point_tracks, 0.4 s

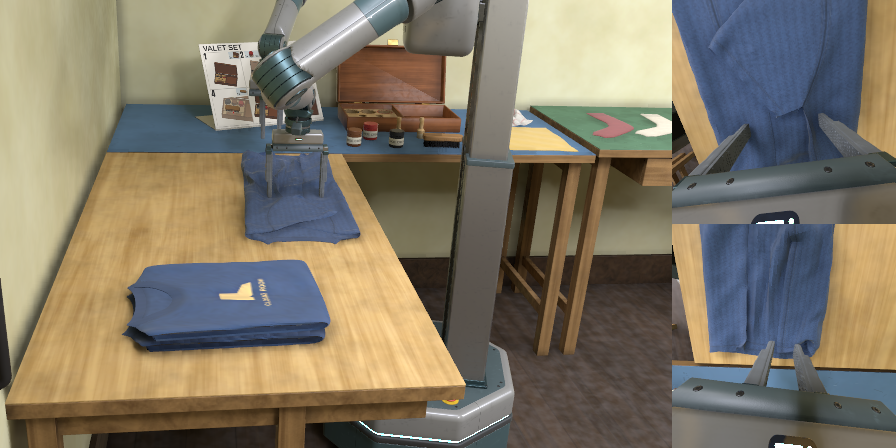R -194 -267 2343, -5 93 37, -100 -3 -5, 35. L -107 -84 2074, -5 93 37, -99 0 -15, 126. Base. Camera 710, 5 -93 -37
0: (270.6, 93.7, 2.299)
1: (279.2, 133.8, 2.344)
2: (260.6, 133.1, 2.341)
10: (296.2, 147.5, 2.030)
11: (266.8, 191.1, 2.063)
12: (321.9, 191.3, 2.085)
base: (0.000, 0.000, 0.000)

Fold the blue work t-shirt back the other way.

0: (255.8, 103.5, 2.262)
1: (263.4, 143.8, 2.309)
2: (247.2, 143.6, 2.302)
10: (296.3, 148.8, 2.031)
11: (266.9, 192.4, 2.064)
12: (322.0, 192.7, 2.086)
base: (0.000, 0.000, -0.001)
